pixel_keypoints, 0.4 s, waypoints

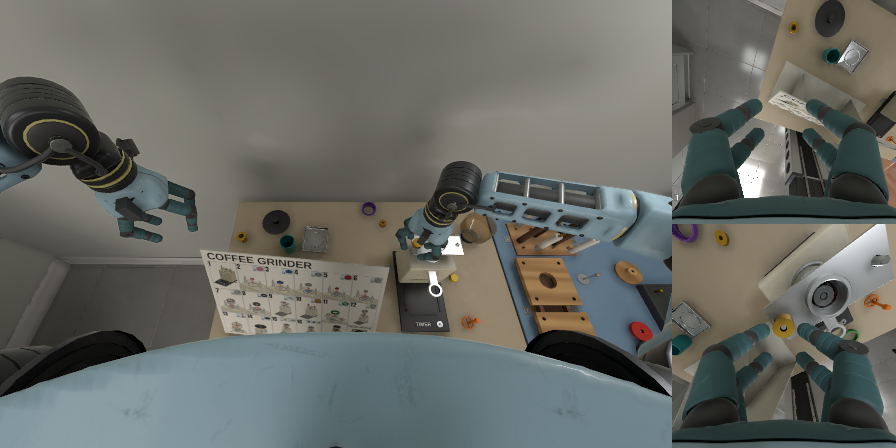R 197 53 607, -4 52 85, 81 51 -28, 28, tips 18 -22 131, 19 22 131, -19 22 131, -19 -22 131. L -297 -2 453, 0 47 88, 94 -31 16, 44, tips 19 30 131, 19 -30 131, -19 -31 131, -19 30 131. Base. Head 0 62. Camera 1524, 0 -47 -88

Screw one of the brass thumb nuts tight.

R595480518577537474596524513t500500500i500500500r500500500 L288437500358488501317506499t500500500i500500500m500500500r500501500 B500500500 E500500
